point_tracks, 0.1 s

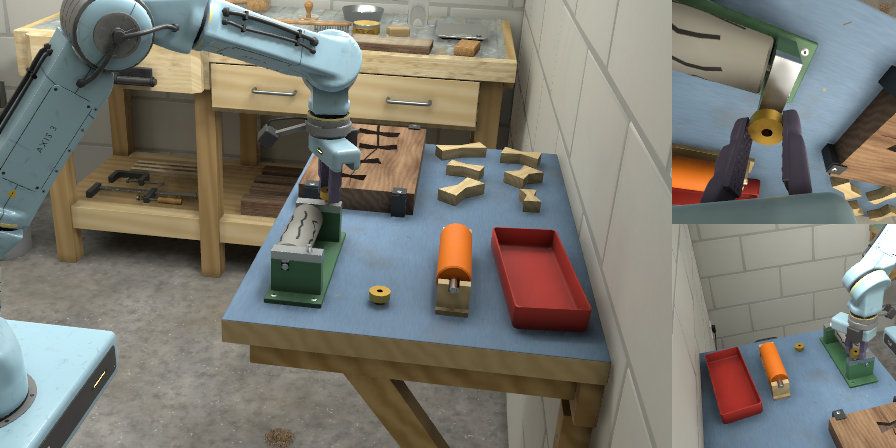R -16 -57 1276, -4 91 42, -39 -40 83, 27. Camera 571, 3 -91 -42
0: (327.8, 111.3, 1.226)
1: (330.7, 191.7, 1.257)
2: (319.2, 180.7, 1.295)

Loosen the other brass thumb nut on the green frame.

0: (325.1, 111.7, 1.220)
1: (327.2, 188.5, 1.265)
2: (317.5, 184.8, 1.277)
